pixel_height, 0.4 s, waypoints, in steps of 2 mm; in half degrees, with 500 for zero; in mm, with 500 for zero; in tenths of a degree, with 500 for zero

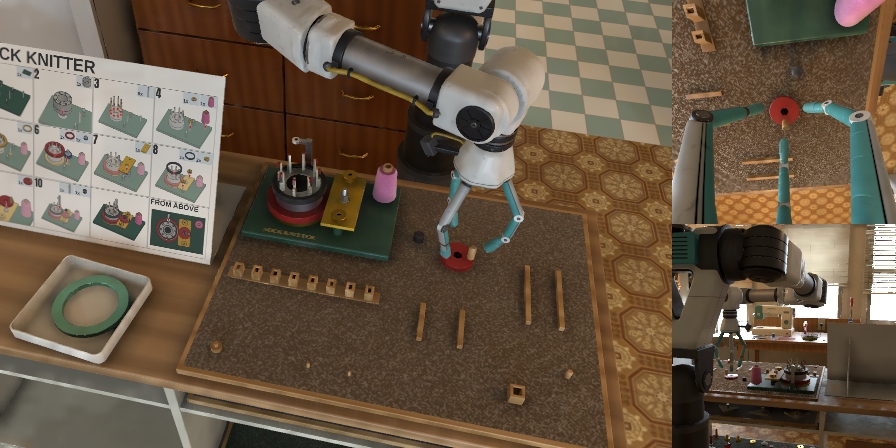R 232 721 661, 0 100 0, 74 0 68, 67, tips 0 -40 199, 35 20 199, -35 20 199. Base. Camera 1583, 3 72 69, 100 -4 0

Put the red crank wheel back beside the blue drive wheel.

R457254412500498500501t500500500i501500500m499500500 B500500500
